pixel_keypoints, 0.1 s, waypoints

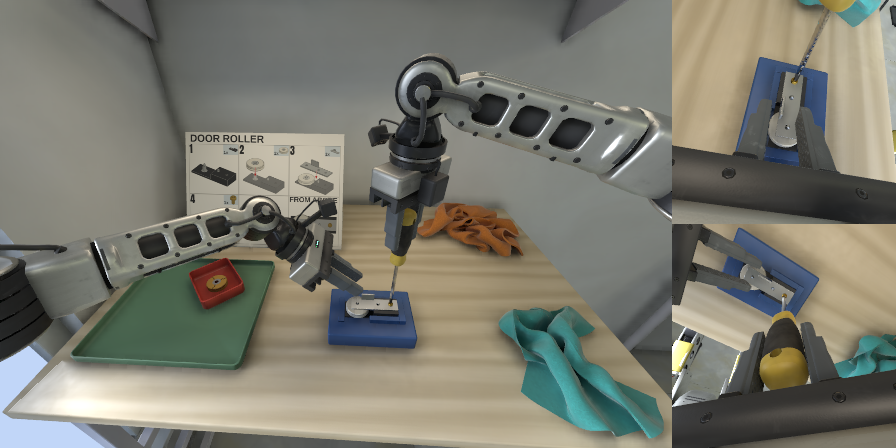R 101 18 421, 0 82 57, 77 -37 53, 33. L 35 107 500, 77 55 33, -5 56 -82, 25. Base. Head -9 34. Camera 471, 0 -82 -57

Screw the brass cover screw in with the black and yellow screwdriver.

R575415511557531510569511509 L465534499518599501518572501 B500500500 E501500
